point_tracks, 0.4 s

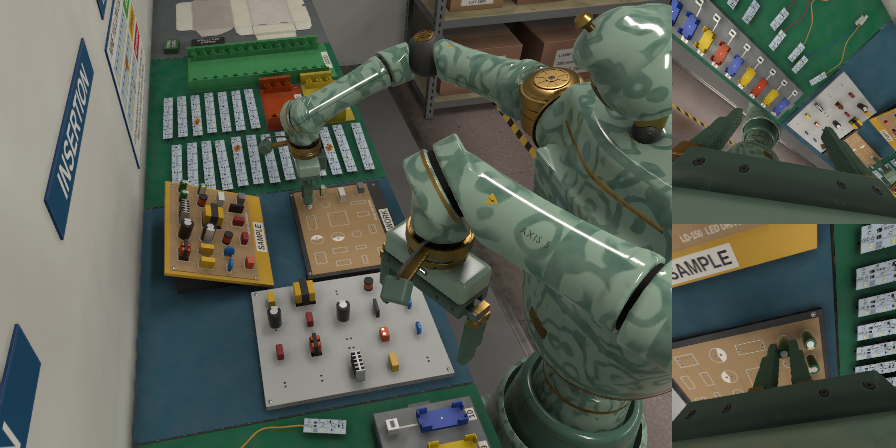R -66 -66 1394, 1 74 68, -20 -66 72, 15. L 106 114 721, 0 73 68, -66 -51 55, 110. Base. Camera 931, -1 -74 -68
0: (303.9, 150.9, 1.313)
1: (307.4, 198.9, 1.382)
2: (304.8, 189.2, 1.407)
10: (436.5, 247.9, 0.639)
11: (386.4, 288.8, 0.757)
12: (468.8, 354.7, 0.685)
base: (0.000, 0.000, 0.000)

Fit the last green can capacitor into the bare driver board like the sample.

0: (304.5, 152.6, 1.316)
1: (307.4, 198.2, 1.390)
2: (305.9, 192.6, 1.405)
10: (436.5, 248.0, 0.639)
11: (386.3, 288.9, 0.757)
12: (468.7, 354.8, 0.685)
